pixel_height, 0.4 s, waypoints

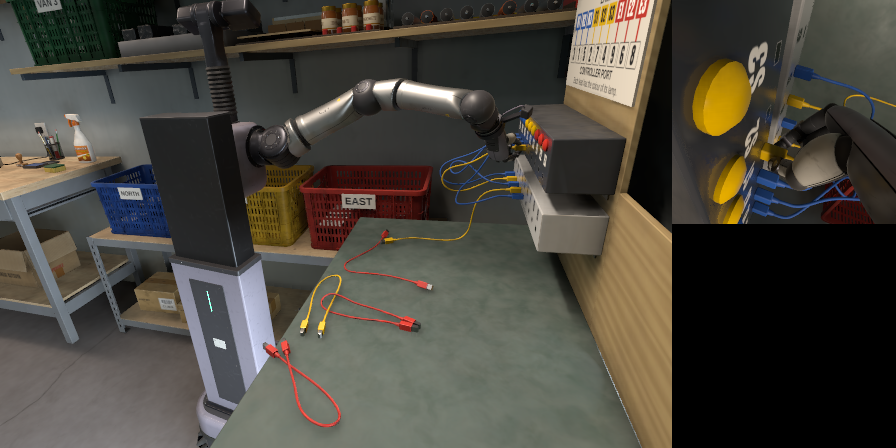R 437 226 951, 81 10 57, -11 99 -1, 0, tips 9 33 102, 13 51 105, 5 38 52, -8 36 47. Base. Camera 521, -3 39 92, 100 7 0

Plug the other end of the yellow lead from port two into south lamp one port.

R522145296500501499500t508532481i508464478m500500500r500500500 B500500500
